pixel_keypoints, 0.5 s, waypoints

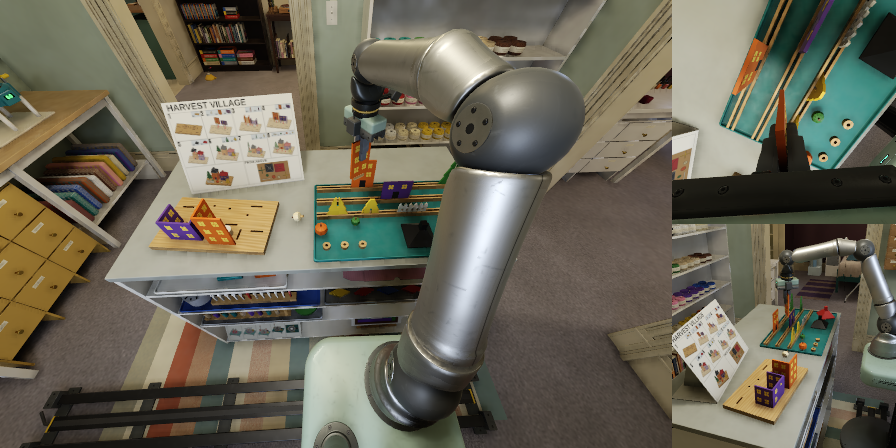R 71 -197 639, 0 62 78, 58 64 -50, 5. Base. Head -2 51. Camera 589, 0 -62 -78

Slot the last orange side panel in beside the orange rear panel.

R449336383455404396460407407 B500500500
